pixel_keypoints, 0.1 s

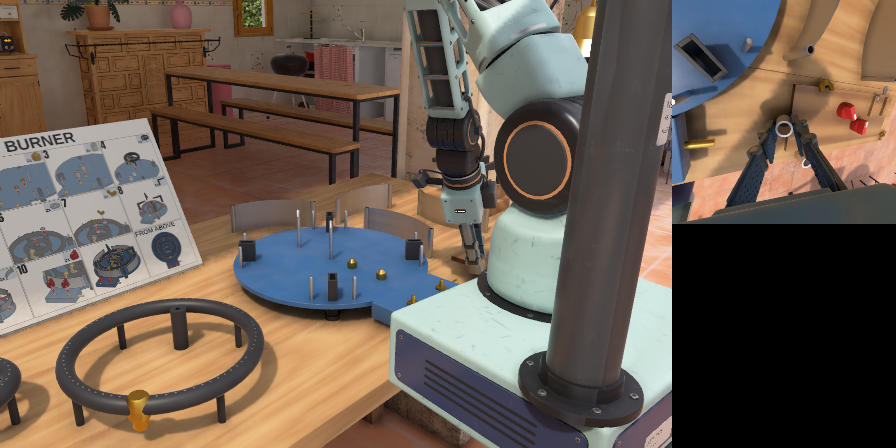R 258 60 1086, 27 74 61, 30 -67 68, 26. Base. Camera 462, 0 -94 -34

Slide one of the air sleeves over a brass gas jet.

R631469499638549507639538490 B500500500
